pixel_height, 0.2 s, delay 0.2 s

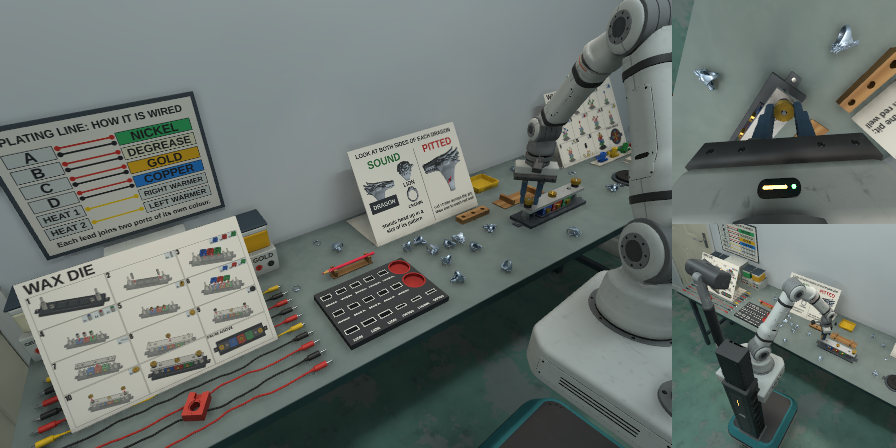R 546 589 1010, 0 100 0, -93 0 36, 27. Base. Camera 670, -5 53 85, 100 9 0

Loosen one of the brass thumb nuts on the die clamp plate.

R528198082501489500515 B500500500
